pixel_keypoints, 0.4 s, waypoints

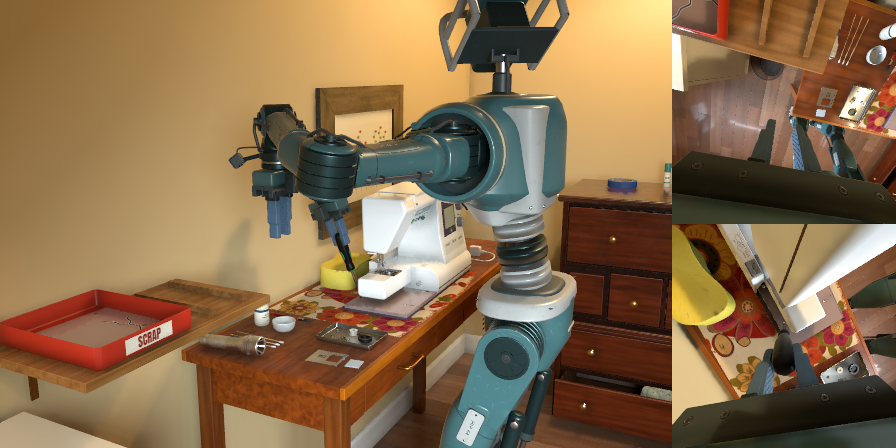R 14 45 1866, 33 92 22, 69 -8 -72, 25. L -107 12 1318, 1 98 22, 48 -20 85, 24. Base. Camera 1382, -2 -98 -21

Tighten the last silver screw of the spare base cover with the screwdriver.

R489463500500525491507522509 L442415500451504502436512498 B500500500
